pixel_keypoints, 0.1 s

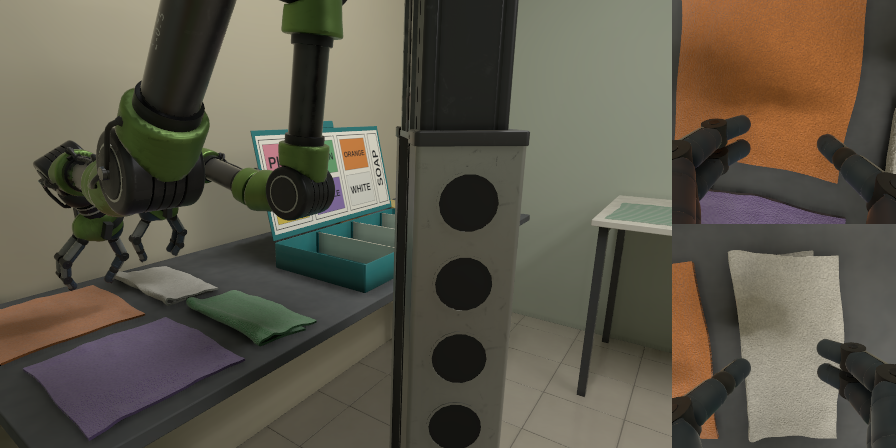R -421 65 1075, -15 92 37, 63 -20 75, 56, tips 0 -37 146, 12 36 147, -12 36 147. L -489 107 903, -28 93 25, 62 -3 78, 56, tips 0 37 145, 12 -36 146, -12 -36 147. Base. Camera 399, 0 -97 -23

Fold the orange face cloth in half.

R320469499303546496335534501t500500500i500500500m500500500 L263496497276576499232583494t500500500i500500500m500499499 B500500500
